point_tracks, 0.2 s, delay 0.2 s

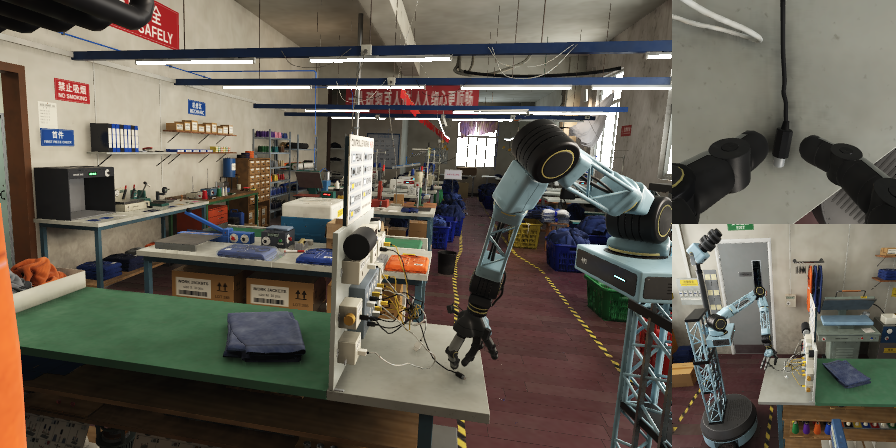R 392 431 1509, -19 93 32, 83 -3 56, 23, tips 0 -24 176, 30 125 157, 0 22 178, -30 125 157. Base. Camera 702, 3 -99 -15
0: (470.2, 327.2, 1.471)
1: (455.0, 361.3, 1.497)
2: (464.2, 358.7, 1.521)
3: (0.000, -0.024, 0.176)
4: (0.030, 0.125, 0.157)
5: (0.000, 0.022, 0.178)
6: (-0.030, 0.125, 0.157)
base: (0.000, 0.000, 0.000)

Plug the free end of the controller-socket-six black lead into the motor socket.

0: (461.9, 324.0, 1.507)
1: (453.3, 362.1, 1.503)
2: (463.2, 360.5, 1.525)
